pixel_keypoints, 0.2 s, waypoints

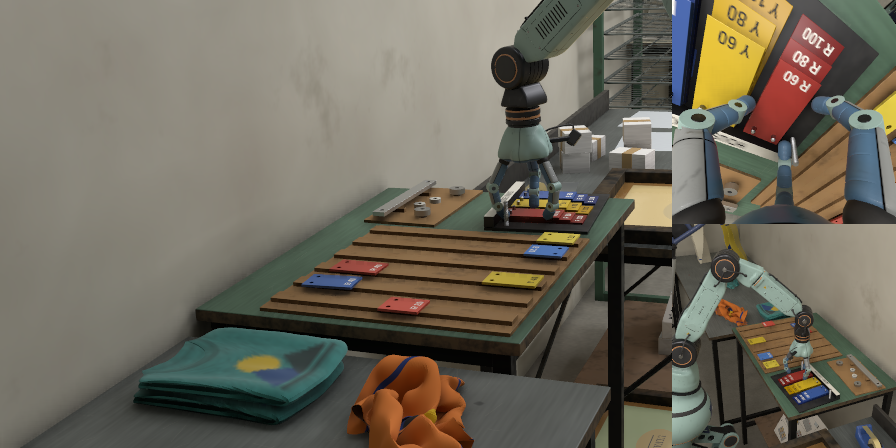R 338 -28 1964, 10 96 25, -37 27 -89, 71, tips 0 -45 147, 37 22 147, -36 22 146. Base. Camera 559, -7 -96 -27

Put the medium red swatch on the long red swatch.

R686375500696464502683486498t500494500i504502500m496502500 B500500500
